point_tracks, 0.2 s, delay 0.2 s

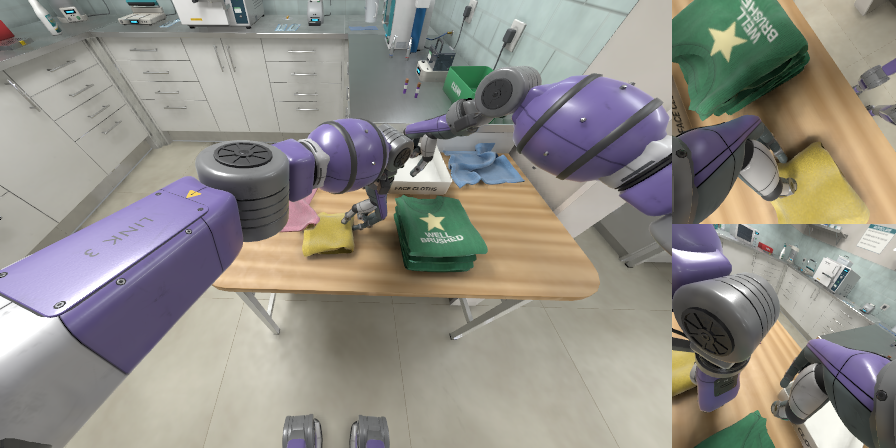R 173 -137 539, -11 67 73, -58 -64 50, 12, tips 15 28 124, 15 65 125, 6 44 74, -10 40 66. L 41 0 588, -71 49 51, -70 -40 -59, 14, tips 15 -26 124, 15 -67 125, 6 -43 74, -10 -40 66. Base. Head 0 52. Camera 1308, 0 -62 -78
0: (427.7, 114.8, 0.451)
1: (412.0, 169.5, 0.531)
2: (402.1, 162.6, 0.547)
3: (0.015, 0.028, 0.124)
4: (0.015, 0.065, 0.125)
5: (0.006, 0.044, 0.074)
6: (-0.010, 0.040, 0.066)
10: (388.4, 198.1, 0.526)
11: (346.2, 220.3, 0.578)
12: (354.8, 225.4, 0.598)
13: (0.015, -0.026, 0.124)
14: (0.015, -0.067, 0.125)
15: (0.006, -0.043, 0.074)
16: (-0.010, -0.040, 0.066)
base: (0.000, 0.000, 0.000)
head: (-0.002, 0.902)

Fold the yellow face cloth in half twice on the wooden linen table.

0: (427.6, 115.0, 0.451)
1: (411.9, 169.6, 0.531)
2: (402.0, 162.7, 0.547)
4: (0.015, 0.066, 0.125)
5: (0.006, 0.044, 0.075)
10: (386.8, 189.1, 0.501)
11: (346.7, 216.5, 0.562)
12: (357.3, 221.0, 0.581)
13: (0.015, -0.025, 0.124)
14: (0.015, -0.069, 0.125)
